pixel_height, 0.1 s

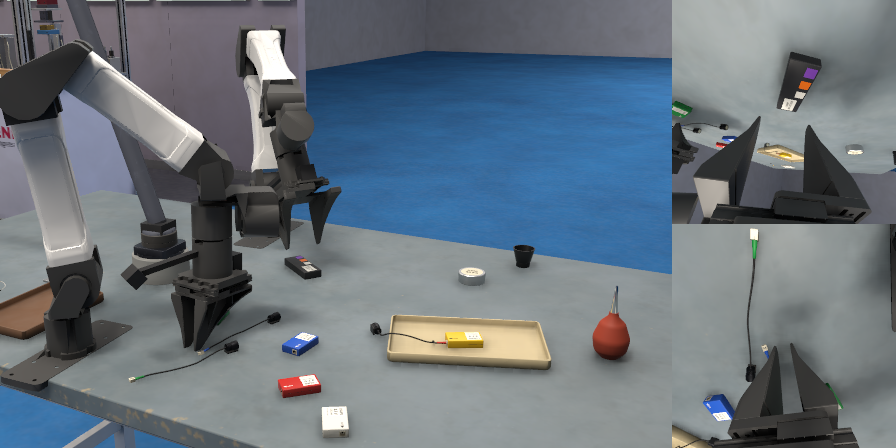R -206 467 977, -2 100 -5, -83 1 56, 17. L -63 416 1283, 24 87 -43, 88 -1 48, 59. Camera 479, 0 29 96, 100 0 0

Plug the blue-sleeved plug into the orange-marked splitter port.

R191340012500500500499 L301239063500500500500
